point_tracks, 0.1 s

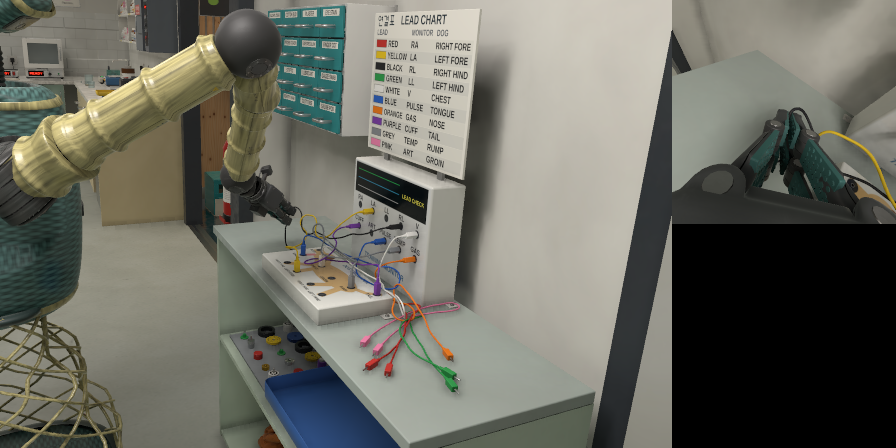R -135 -26 1671, 46 40 80, 80 20 -56, 3. Base. Camera 1328, 4 -96 -29
0: (261.8, 194.6, 1.576)
1: (282.8, 212.8, 1.678)
2: (289.0, 214.4, 1.665)
base: (0.000, 0.000, 0.000)

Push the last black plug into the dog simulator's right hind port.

0: (254.9, 202.3, 1.569)
1: (276.4, 220.7, 1.670)
2: (282.3, 222.2, 1.658)
